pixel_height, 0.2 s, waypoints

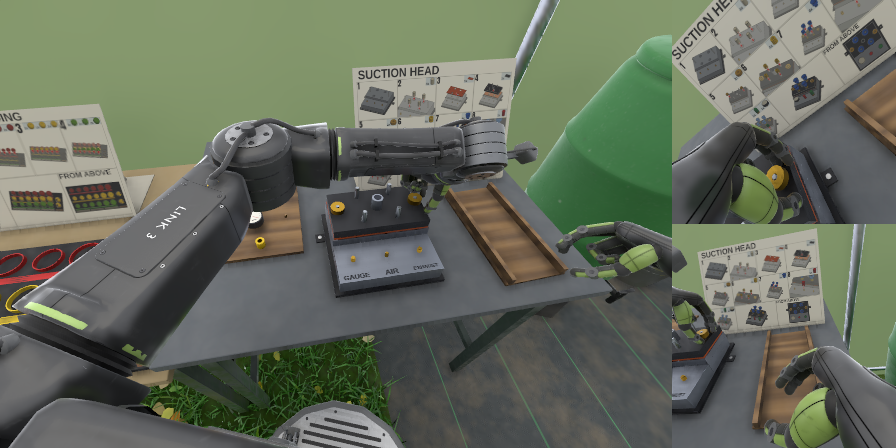R 420 410 274, -71 70 9, 10 -2 99, 37, tips 15 21 124, 23 73 125, 7 73 125, -10 40 66, -21 39 59. L 187 412 426, -1 100 0, 17 0 -99, 35, tips 15 -24 124, 24 -70 125, 6 -77 126, -10 -41 66, -21 -39 60. Base. Head 10 49. Camera 514, 0 76 66, 100 0 0

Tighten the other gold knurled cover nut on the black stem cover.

R572258104500500500501t500500500m500500500r500500500l499500499 L418190102500501500495t500500500i500502500m501507499r500500499l500500500 B500500499
